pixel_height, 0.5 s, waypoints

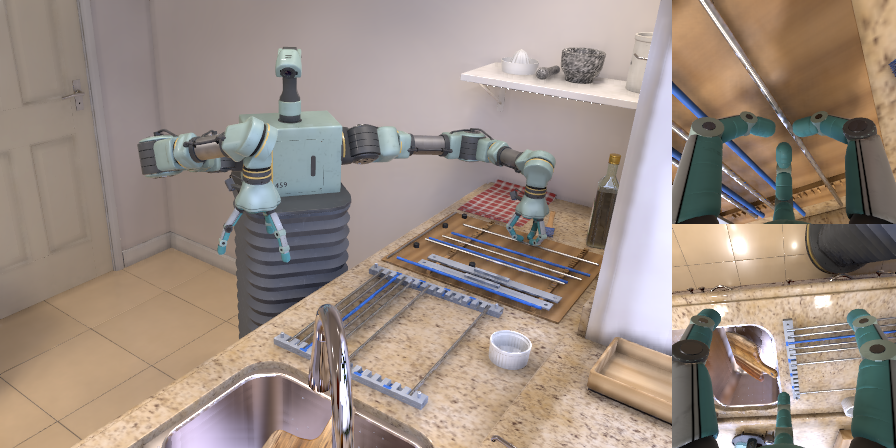R -152 637 1263, 0 100 0, 95 0 31, 142, tips 0 -82 147, 71 41 147, -71 41 147. L 593 846 1733, 0 100 0, 60 0 80, 23, tips 0 19 133, 17 -9 132, -17 -10 132. Base. Camera 1128, 1 42 91, 100 -2 0

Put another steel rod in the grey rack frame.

R258243491 L525245268500500500501t500500500i500499500m499500500 B500500500
